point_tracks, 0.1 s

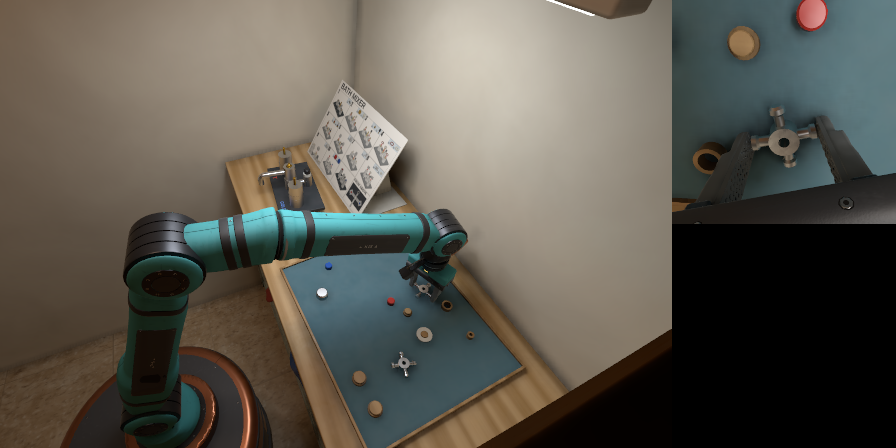R 232 173 942, -1 69 72, -70 -52 49, 57. Camera 825, 0 -69 -73
0: (431.6, 260.5, 0.855)
1: (434.5, 297.4, 0.923)
2: (410.7, 279.5, 0.961)

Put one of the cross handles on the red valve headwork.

0: (432.0, 258.9, 0.850)
1: (433.1, 294.7, 0.921)
2: (412.7, 279.4, 0.953)
